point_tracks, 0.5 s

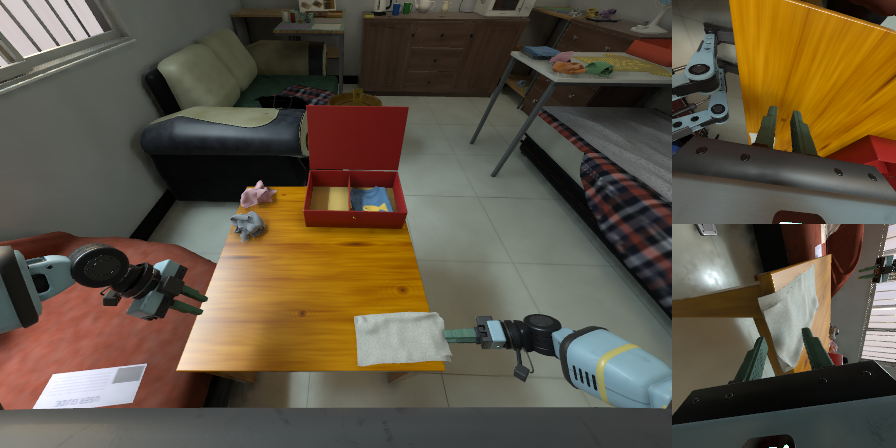R 314 311 619, -90 22 38, -43 -56 -70, 49. L -329 194 537, 42 59 69, 1 -76 65, 20. Base. Head 0 50. Camera 1227, 0 -64 -77
0: (499.7, 334.3, 0.573)
1: (449.4, 338.1, 0.643)
2: (447.6, 332.8, 0.594)
10: (147.6, 283.6, 0.454)
11: (200.9, 295.6, 0.550)
12: (194.1, 312.3, 0.524)
base: (0.000, 0.000, 0.000)
head: (-0.001, 0.872)

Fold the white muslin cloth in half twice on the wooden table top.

0: (495.0, 336.6, 0.573)
1: (445.2, 340.2, 0.642)
2: (443.0, 335.1, 0.594)
